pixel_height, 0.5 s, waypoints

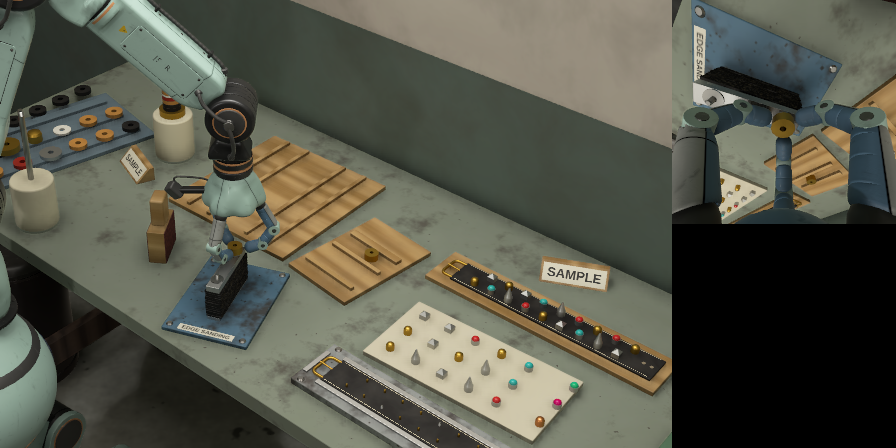R -132 1057 1400, -1 100 0, 46 1 89, 28, tips 0 -22 133, 19 11 132, -19 11 132. Base. Camera 1133, 1 58 81, 100 -2 0

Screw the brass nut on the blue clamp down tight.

R234250076501386500490t500505500i496498500m505497500 B500500500
